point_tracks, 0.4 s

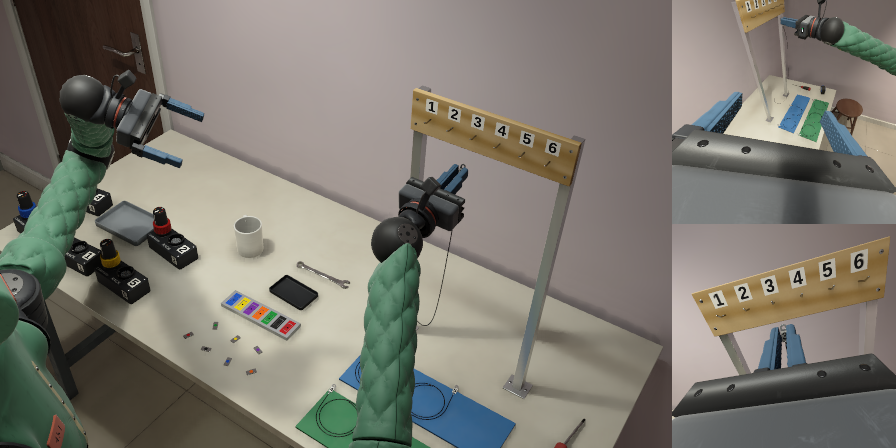R 227 -94 1357, 59 -60 53, 80 38 -46, 9. L -290 -167 1419, 93 35 10, -25 80 -54, 110. Camera 1402, 0 -77 -63
0: (423.1, 211.0, 1.293)
1: (450.2, 169.9, 1.364)
2: (463.9, 175.4, 1.350)
10: (126.8, 114.5, 1.406)
11: (173.7, 162.5, 1.383)
12: (197.5, 113.0, 1.454)

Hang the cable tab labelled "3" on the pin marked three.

0: (425.5, 186.7, 1.295)
1: (453.9, 146.3, 1.362)
2: (463.4, 149.7, 1.353)
10: (126.9, 114.4, 1.406)
11: (173.9, 162.5, 1.383)
12: (197.7, 113.0, 1.453)
